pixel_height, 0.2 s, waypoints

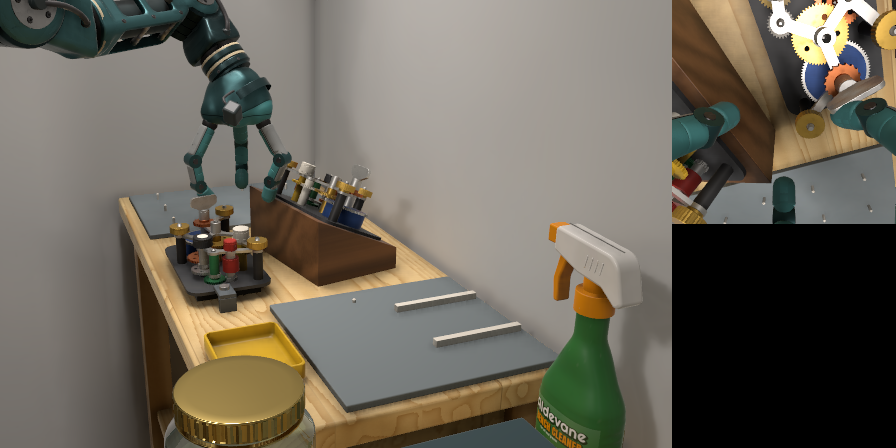R -128 283 978, 0 100 1, -90 0 44, 72, tips 0 -44 151, 40 23 152, -38 22 151. Base. Camera 379, 0 32 95, 100 -1 0

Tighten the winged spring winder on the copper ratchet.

R243189096500499500485t500501500i491495498m500500500
